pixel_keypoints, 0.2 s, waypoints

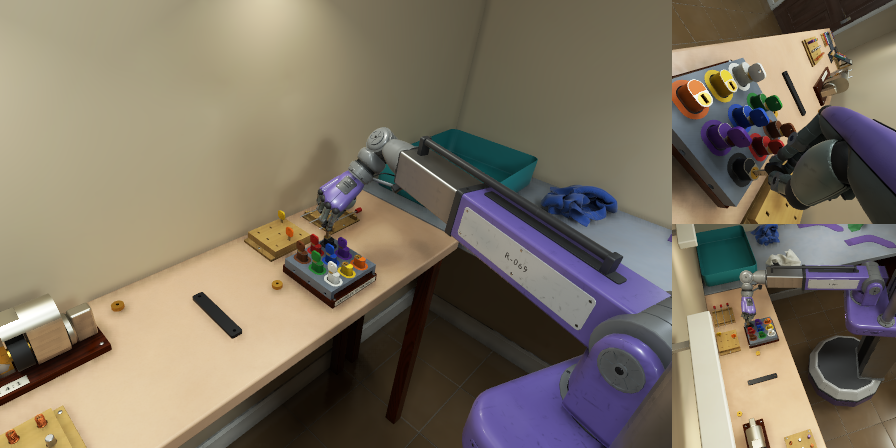R -18 -1 1074, -37 63 68, -60 39 -70, 0, tips 15 39 122, 24 55 121, 7 53 123, -8 28 64, -17 31 56. Base. Camera 684, 8 -84 -54

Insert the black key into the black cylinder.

R510452504494500504489504504t502516493i499496499m498490495r500500498l500500501 B500500500
